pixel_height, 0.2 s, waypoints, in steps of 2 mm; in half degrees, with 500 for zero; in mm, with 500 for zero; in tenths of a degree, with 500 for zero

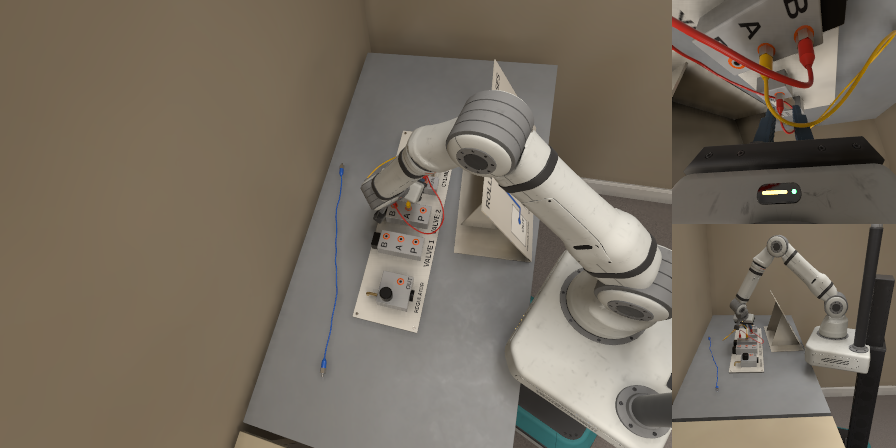R 27 991 583, 38 75 54, -82 1 57, 24. Base. Camera 1940, -17 89 42, 98 19 0

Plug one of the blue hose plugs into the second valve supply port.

R402177491493481490500
